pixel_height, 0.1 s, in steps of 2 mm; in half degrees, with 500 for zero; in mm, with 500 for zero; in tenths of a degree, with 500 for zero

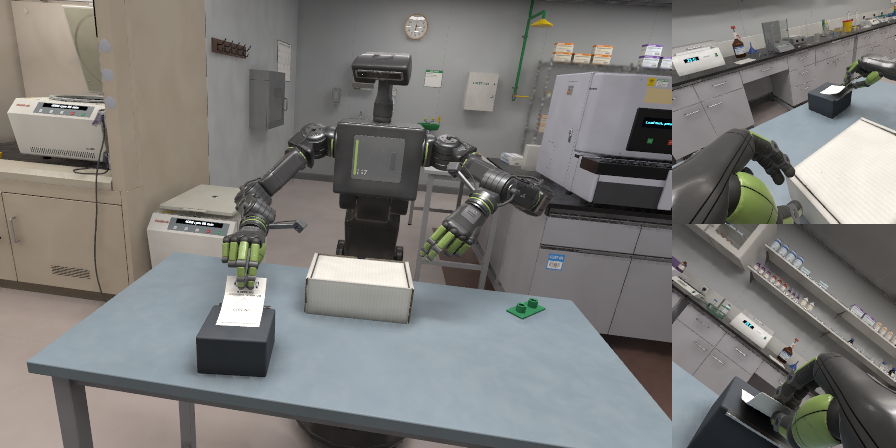R -146 379 737, 0 74 -67, 0 -67 -74, 0, tips 15 42 123, 24 54 125, 6 55 125, -10 40 59, -21 40 53. L 233 341 869, -50 86 10, 41 13 90, 24, tips 15 -27 124, 24 -66 125, 6 -67 125, -10 -41 65, -22 -39 59. Base. Camera 1342, 2 31 95, 100 -7 0

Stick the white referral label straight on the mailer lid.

R246273492497500499500t500502499i500499500m500498499r500501499l500501499 L429252501500500500501t500500500i500500500m500501500r500500500l500500500 B500500500
